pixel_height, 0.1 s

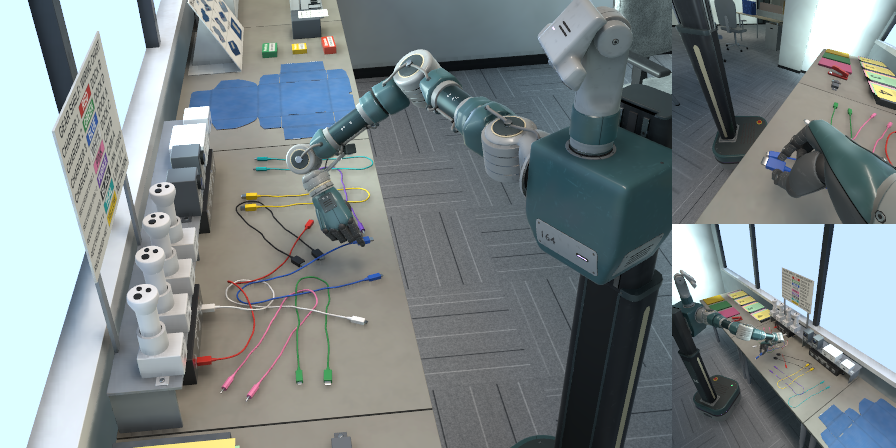R -1 1083 1504, 44 89 8, 17 0 -99, 5, tips 15 32 124, 16 59 126, 6 45 63, -10 42 56, -22 42 51. Base. Camera 1168, -3 57 82, 100 5 0

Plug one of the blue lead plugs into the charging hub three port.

R349240091500529500495t502511497i501489497m500500500r500501499l501499501 B500500500
